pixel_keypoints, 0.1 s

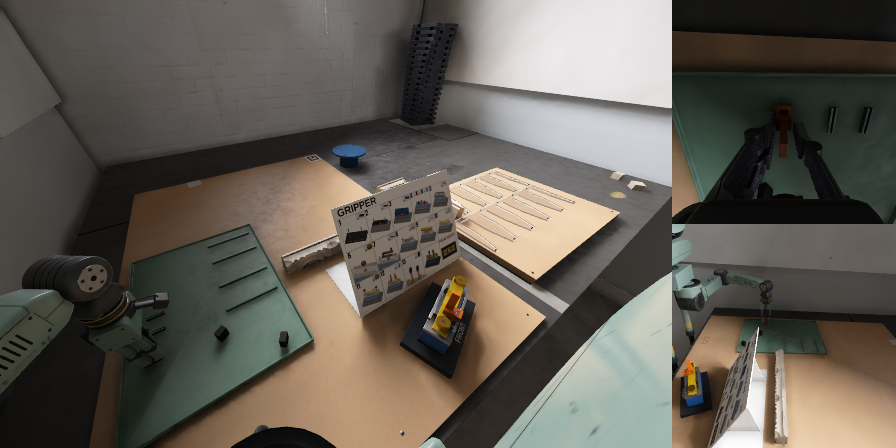R -409 275 505, -1 79 62, -54 -52 66, 24. Base. Camera 576, 0 -79 -62

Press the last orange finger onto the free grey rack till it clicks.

R285645510317700509317674508
